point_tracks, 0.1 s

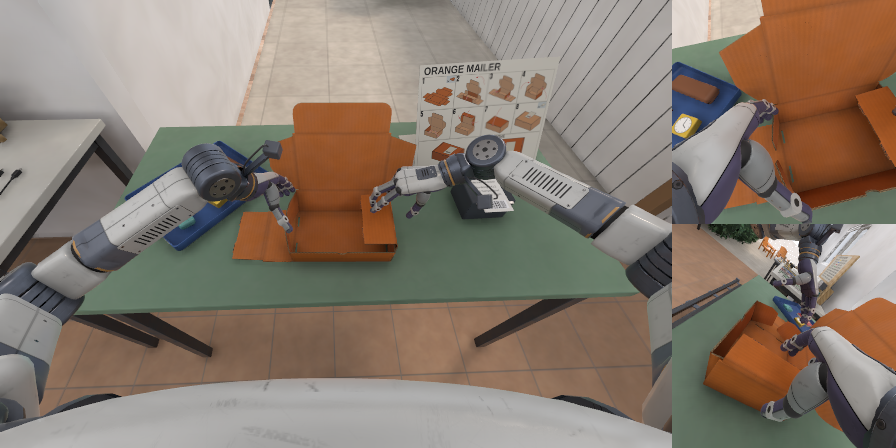R 138 -34 656, -34 55 76, -94 -20 -27, 82, tips 15 -1 124, 24 96 127, 6 95 125, -10 40 66, -22 39 60. L -105 -34 634, 49 63 61, 11 64 -76, 96, tips 15 27 114, 21 -121 115, 4 -121 116, -12 -122 112, -28 -118 92. Base. Head 0 55. Camera 1404, 0 -58 -82
0: (420.8, 174.9, 0.564)
1: (410.2, 213.3, 0.670)
2: (373.1, 204.3, 0.642)
3: (0.015, -0.001, 0.124)
4: (0.024, 0.096, 0.127)
5: (0.006, 0.095, 0.125)
6: (-0.010, 0.040, 0.066)
7: (-0.022, 0.039, 0.060)
10: (256.0, 170.0, 0.561)
11: (289.7, 224.4, 0.590)
12: (290.4, 194.4, 0.678)
13: (0.015, 0.027, 0.114)
14: (0.021, -0.121, 0.115)
15: (0.004, -0.121, 0.116)
16: (-0.012, -0.122, 0.112)
17: (-0.028, -0.118, 0.092)
base: (0.000, 0.000, 0.000)
head: (0.003, 0.953)

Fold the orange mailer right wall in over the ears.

0: (418.7, 175.8, 0.566)
1: (407.3, 213.6, 0.671)
2: (373.3, 205.6, 0.646)
3: (0.015, 0.004, 0.124)
4: (0.024, 0.092, 0.125)
5: (0.006, 0.090, 0.125)
7: (-0.021, 0.039, 0.060)
17: (-0.028, -0.118, 0.091)
